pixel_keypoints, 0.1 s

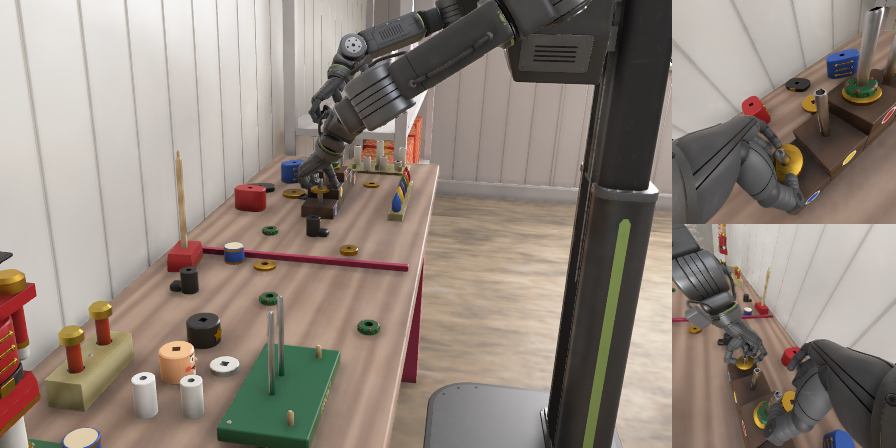R -9 -238 1598, 18 98 3, -88 18 -45, 30, tips 12 10 91, 13 69 92, 5 36 62, -8 34 55, -18 33 50. L -36 -77 1524, 20 81 55, 93 3 -37, 24, tips 14 -15 90, 13 -65 92, 6 -38 54, -9 -35 48, -18 -35 44. Base. Camera 507, 1 -94 -34

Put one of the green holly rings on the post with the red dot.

R486278500505349501485353499t500500499i500500500m500500499r500500500l500500500 L472397505489465507478465503t499496499i501504498m500500500r500500500l500500500 B500500500
